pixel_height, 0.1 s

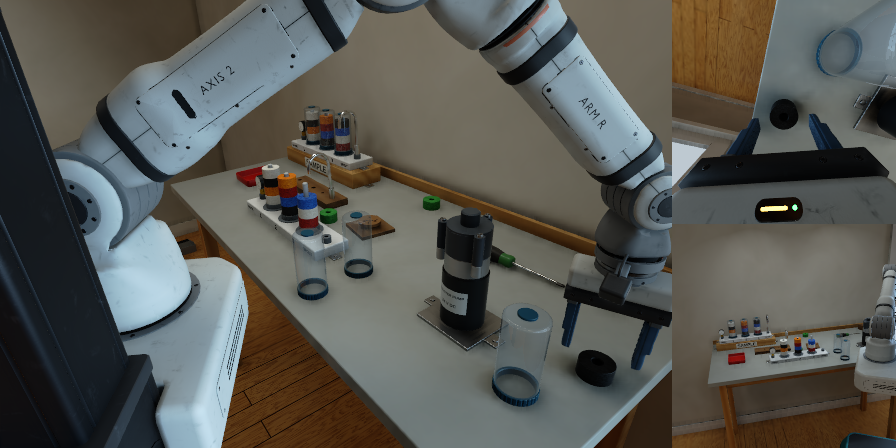R 333 415 433, -1 100 0, -82 -1 57, 70. Base. Camera 465, -3 44 90, 100 6 0

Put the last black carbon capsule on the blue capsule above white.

R600348046 B500500500
